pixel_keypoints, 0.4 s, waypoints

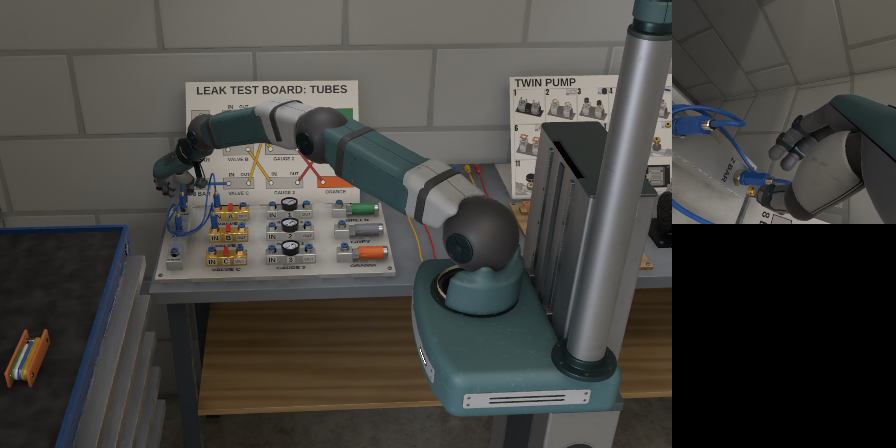R -355 -77 1858, 12 51 85, -98 -7 17, 26, tips 15 27 124, 24 67 125, 6 67 126. Base. Camera 1797, 0 -86 -52

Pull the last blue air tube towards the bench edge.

R355360470382416465364415468t500500500i500500500m500500500 B500500500
